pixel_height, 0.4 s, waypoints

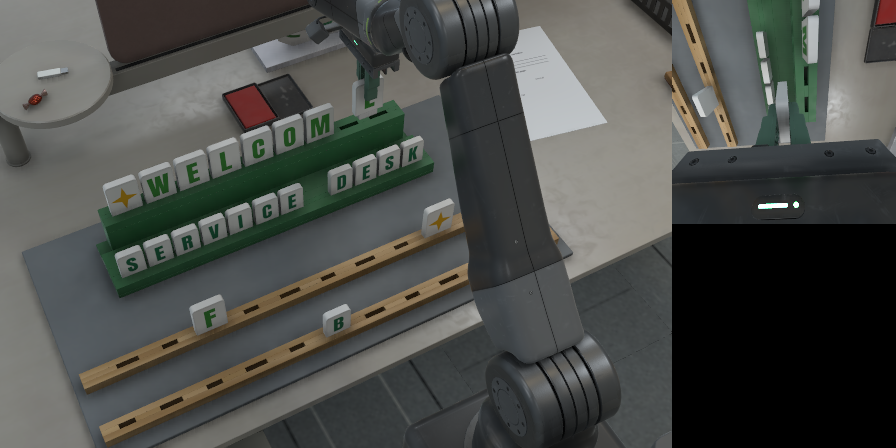R 51 1010 1081, 0 100 -1, -46 1 89, 11. Base. Camera 1223, 0 78 62, 100 0 0

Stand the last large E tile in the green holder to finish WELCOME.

R348095167500500500489 B500499500
